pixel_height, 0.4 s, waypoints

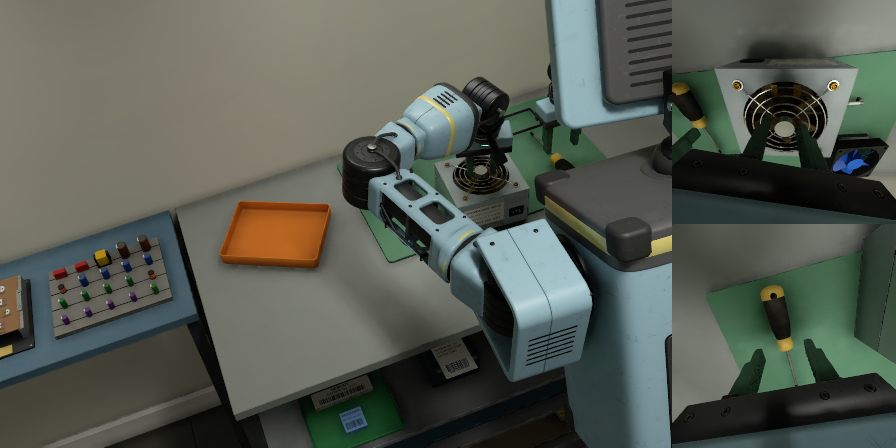R 351 1155 1312, 1 100 0, -95 1 -32, 55. L 164 1116 1210, 1 98 18, -100 1 0, 36. Base. Camera 1235, -9 71 69, 99 13 0

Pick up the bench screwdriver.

R559161027500500500500 L481168119 B500500500
